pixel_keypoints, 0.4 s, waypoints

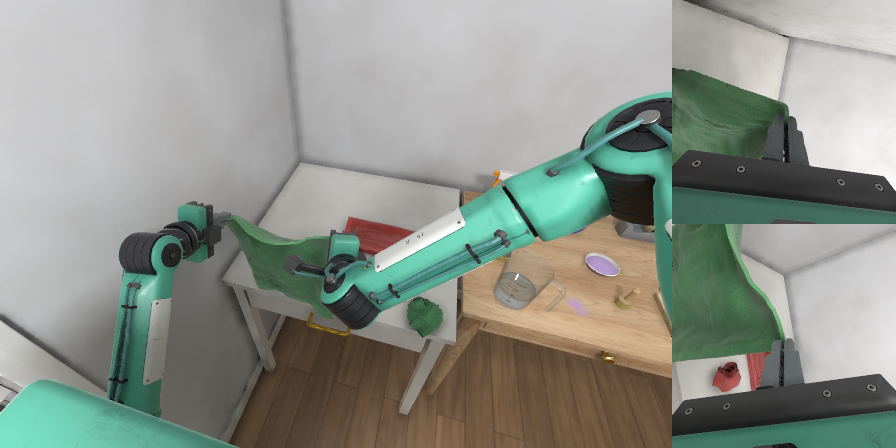R -3 37 666, -13 -36 93, 12 -93 -34, 2. L -253 -13 719, 26 -30 92, 11 -94 -34, 3. Base. Head 16 44. Camera 1585, 0 -72 -70

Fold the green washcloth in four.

R506566500497530498498519501 L352517500388485502389495498 B500500500 E501500
